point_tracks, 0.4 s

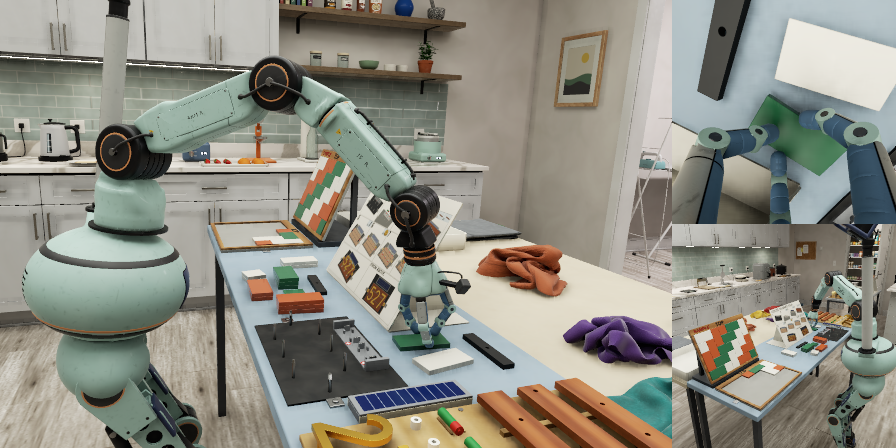R 178 212 978, 13 96 25, -96 19 -20, 33, tips 0 -14 142, 28 9 146, -28 9 146. Base. Camera 1232, 3 -98 -21
0: (420.8, 274.3, 0.948)
1: (438.9, 328.7, 0.984)
2: (413.8, 334.8, 0.973)
3: (0.000, -0.014, 0.142)
4: (0.028, 0.009, 0.146)
5: (-0.028, 0.009, 0.146)
base: (0.000, 0.000, 0.000)

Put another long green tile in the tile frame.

0: (420.6, 269.9, 0.945)
1: (435.3, 325.5, 0.979)
2: (417.2, 329.9, 0.971)
3: (0.000, -0.013, 0.141)
4: (0.010, 0.006, 0.140)
5: (-0.009, 0.005, 0.139)
